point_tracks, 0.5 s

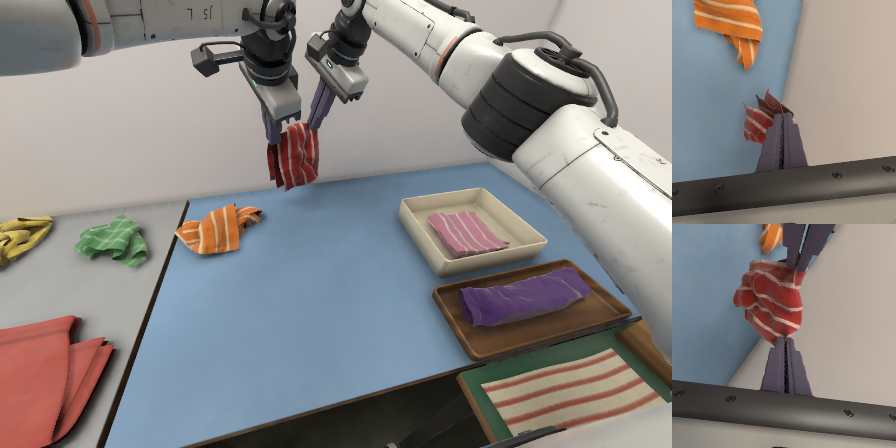R -53 -245 586, -38 40 84, -61 -79 10, 2. L -135 -189 525, -20 27 94, -52 -85 13, 2. Base. Head -15 42. Camera 438, 0 -74 -67
0: (331.3, 76.7, 0.486)
1: (315.9, 125.0, 0.585)
2: (310.4, 118.2, 0.587)
10: (269.0, 92.4, 0.411)
11: (269.9, 131.3, 0.526)
12: (274.8, 139.5, 0.523)
base: (0.000, 0.000, 0.000)
head: (-0.263, 0.732)

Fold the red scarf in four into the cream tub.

0: (331.8, 76.7, 0.486)
1: (316.6, 125.3, 0.585)
2: (310.6, 117.8, 0.588)
10: (269.7, 92.4, 0.411)
11: (270.6, 131.7, 0.526)
12: (275.1, 139.1, 0.523)
base: (0.000, 0.000, -0.123)
head: (-0.264, 0.732)
